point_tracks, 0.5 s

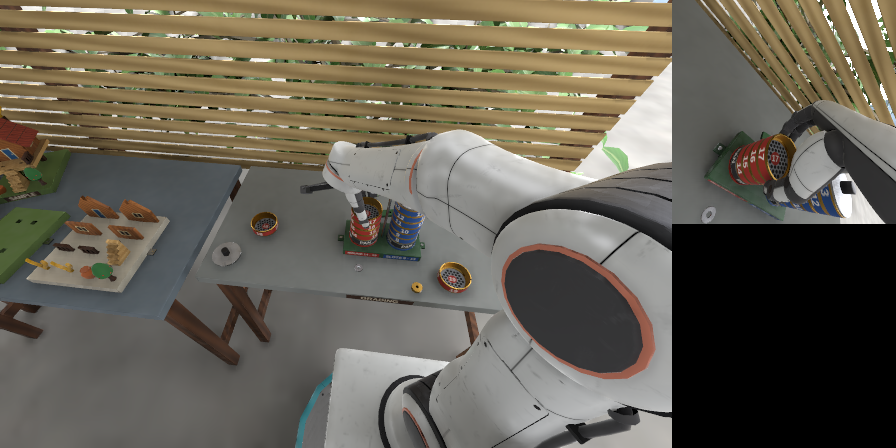R 89 -47 780, 27 63 73, 12 -77 63, 84, tips 22 12 177, 34 117 178, 9 118 178, -14 60 80, -31 59 73. Base. Camera 736, 0 -63 -77
0: (356.6, 176.4, 0.693)
1: (364.3, 220.6, 0.748)
2: (365.9, 194.7, 0.813)
3: (0.022, 0.012, 0.177)
4: (0.034, 0.117, 0.178)
5: (0.009, 0.118, 0.178)
6: (-0.014, 0.060, 0.080)
7: (-0.031, 0.059, 0.073)
base: (0.000, 0.000, 0.000)

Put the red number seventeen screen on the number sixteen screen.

0: (356.7, 176.1, 0.692)
1: (364.3, 223.2, 0.740)
2: (366.2, 192.2, 0.818)
3: (0.022, 0.001, 0.177)
4: (0.034, 0.130, 0.178)
5: (0.009, 0.130, 0.178)
6: (-0.014, 0.059, 0.084)
7: (-0.030, 0.056, 0.077)
